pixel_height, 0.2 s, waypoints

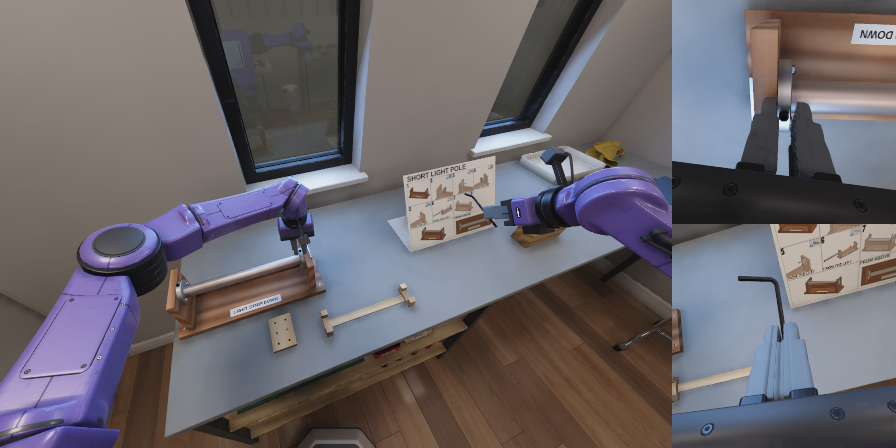R 347 362 400, -18 71 68, 97 0 25, 3. L -112 585 476, 0 100 0, -98 0 -20, 15. Base. Head 0 45. Camera 758, 0 71 71, 100 0 0

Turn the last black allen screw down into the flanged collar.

R491211396500500500497 L299248173500446500500 B500500500
